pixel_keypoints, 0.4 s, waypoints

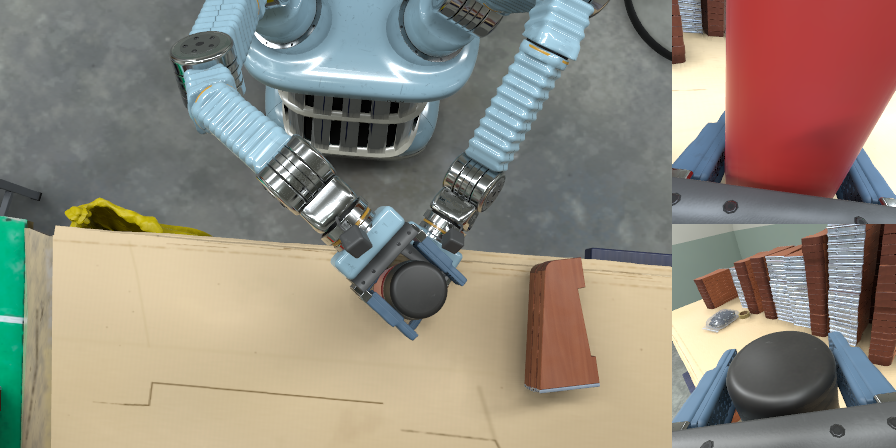R 114 95 857, 72 68 11, -68 73 -8, 77. L 84 122 1080, -55 83 6, -83 -56 5, 78. Camera 1139, 0 -10 -99

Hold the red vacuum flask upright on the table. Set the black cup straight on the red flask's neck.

R522516512615577511567655513 L598520501530594500577642501
